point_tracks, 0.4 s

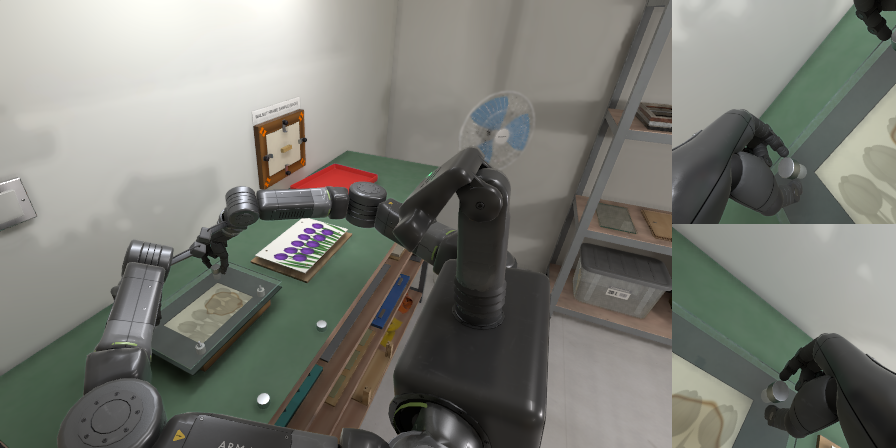R -313 111 949, -1 86 50, -89 -24 39, 20, tips 16 23 125, 15 71 126, 6 44 74, -10 40 66, -22 39 59. L -404 197 795, -5 88 46, 74 35 -58, 19, tips 15 -24 124, 15 -71 126, 6 -44 72, -10 -40 65, -22 -40 58. Base. Camera 652, 1 -87 -50
0: (207.2, 225.9, 0.889)
1: (220.7, 267.6, 0.942)
2: (209.2, 263.3, 0.957)
3: (0.016, 0.023, 0.125)
4: (0.015, 0.071, 0.126)
5: (0.006, 0.044, 0.074)
6: (-0.010, 0.040, 0.066)
7: (-0.022, 0.039, 0.059)
10: (138.9, 268.0, 0.739)
11: (153.7, 317.9, 0.783)
12: (145.8, 309.2, 0.806)
13: (0.015, -0.024, 0.124)
14: (0.015, -0.071, 0.126)
15: (0.006, -0.044, 0.072)
16: (-0.010, -0.040, 0.065)
17: (-0.022, -0.040, 0.058)
base: (0.000, 0.000, 0.000)

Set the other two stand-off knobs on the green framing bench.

0: (216.0, 224.9, 0.895)
1: (214.8, 269.6, 0.933)
2: (214.7, 260.9, 0.965)
4: (0.015, 0.070, 0.126)
7: (-0.021, 0.039, 0.059)
10: (147.4, 271.1, 0.736)
11: (145.5, 320.7, 0.777)
12: (152.8, 307.9, 0.811)
13: (0.016, -0.024, 0.124)
14: (0.015, -0.070, 0.126)
15: (0.006, -0.043, 0.074)
16: (-0.010, -0.040, 0.066)
17: (-0.021, -0.040, 0.059)
